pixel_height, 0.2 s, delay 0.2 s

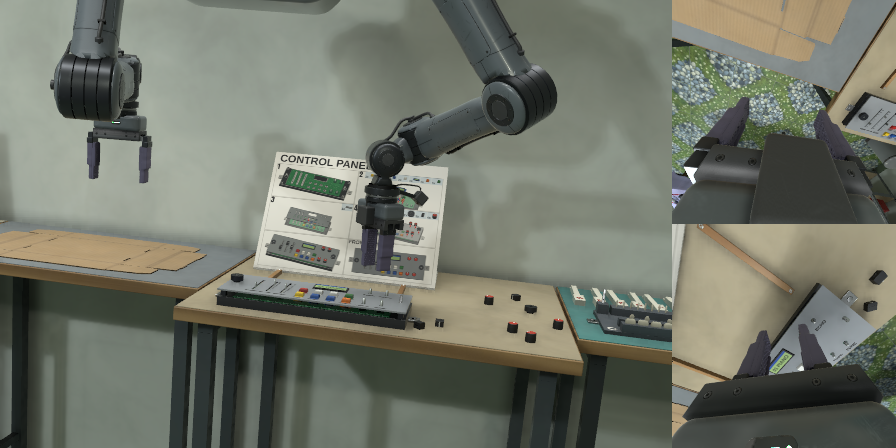R 105 312 1468, 0 100 0, 55 0 -83, 41. L -432 186 1533, 0 100 0, 100 0 -7, 94. Base. Camera 401, 1 16 99, 100 -8 0

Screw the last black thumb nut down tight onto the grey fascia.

R425265086500435500500 L118174215 B500500500
